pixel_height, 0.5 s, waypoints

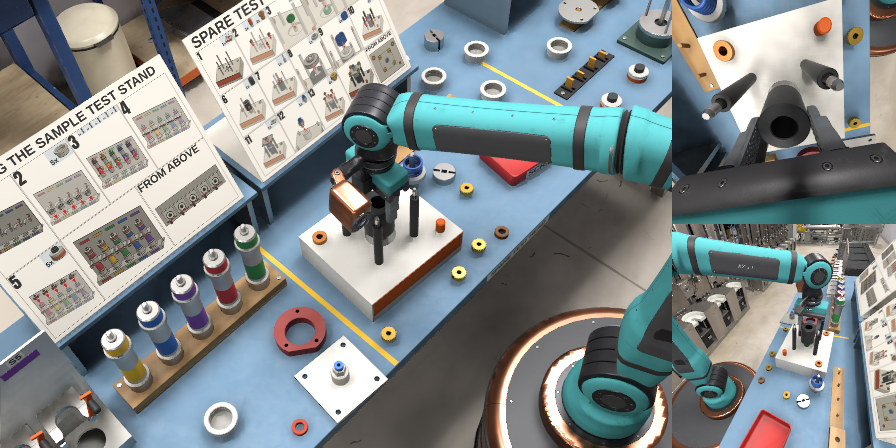R -2 1063 830, 0 100 0, 66 0 -76, 57. Camera 1216, -6 80 60, 100 7 0

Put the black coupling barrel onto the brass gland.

R378213125500500500490
